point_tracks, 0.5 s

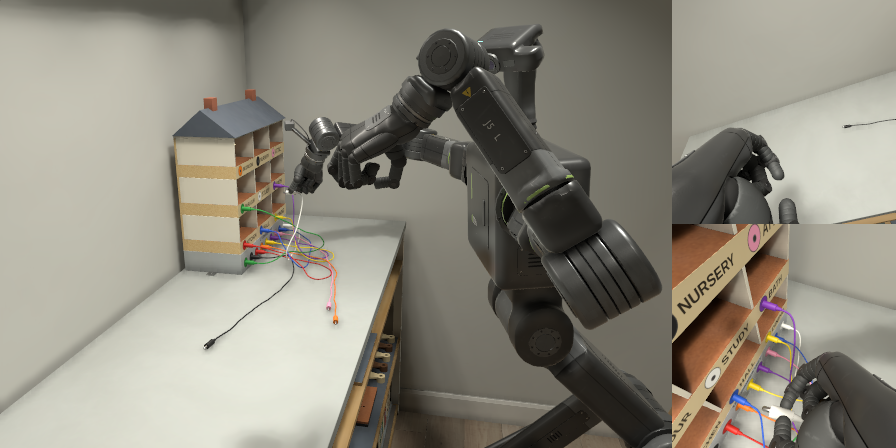R -132 -82 1652, -51 86 5, 13 2 99, 0, tips 17 36 106, 19 56 108, 6 46 61, -10 43 54, -22 43 50. L 44 -48 829, 1 83 56, 100 0 -2, 10, tips 17 -29 106, 18 -65 108, 6 -43 74, -10 -40 66, -21 -39 59. Base. Camera 602, -1 -95 -30
0: (310.6, 159.2, 1.646)
1: (288.7, 194.5, 1.642)
2: (290.1, 195.0, 1.662)
3: (0.017, 0.036, 0.106)
4: (0.019, 0.056, 0.108)
5: (0.006, 0.046, 0.061)
6: (-0.010, 0.043, 0.054)
7: (-0.022, 0.043, 0.050)
10: (367.0, 113.3, 0.761)
11: (375.6, 190.3, 0.828)
12: (354.7, 190.3, 0.829)
13: (0.017, -0.029, 0.106)
14: (0.018, -0.065, 0.108)
15: (0.006, -0.043, 0.074)
16: (-0.010, -0.040, 0.066)
17: (-0.021, -0.039, 0.059)
base: (0.000, 0.000, 0.000)

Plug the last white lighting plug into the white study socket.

0: (292.7, 164.8, 1.666)
1: (270.0, 199.1, 1.665)
2: (272.3, 199.8, 1.684)
3: (0.021, 0.059, 0.090)
4: (0.024, 0.033, 0.090)
5: (0.006, 0.046, 0.062)
6: (-0.010, 0.044, 0.055)
7: (-0.022, 0.042, 0.050)
10: (366.1, 113.6, 0.761)
11: (374.8, 190.6, 0.828)
12: (353.9, 190.6, 0.829)
16: (-0.010, -0.040, 0.065)
17: (-0.021, -0.038, 0.058)
